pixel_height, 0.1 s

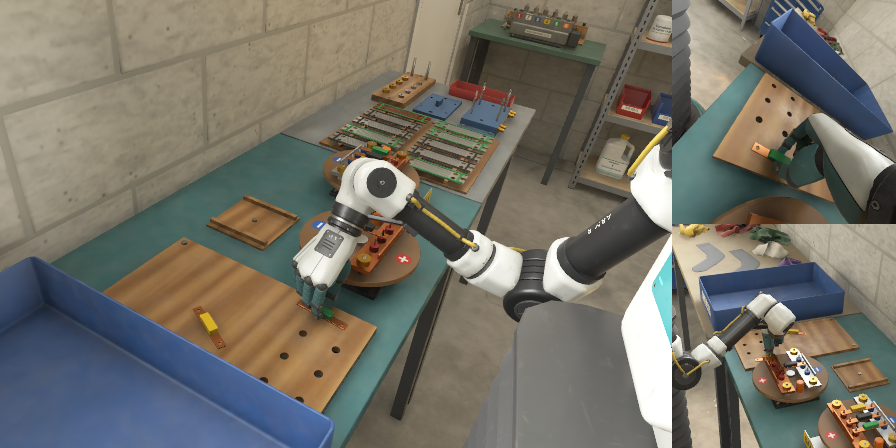R 47 582 603, 0 100 0, -57 0 -82, 3, tips 15 33 124, 16 58 125, 7 44 68, -10 40 60, -21 40 54. Base. Camera 598, 7 56 82, 99 -12 0

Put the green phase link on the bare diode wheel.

R322306020500500500497t501512496i501490497m500500497r500501497l500500498 B500500500
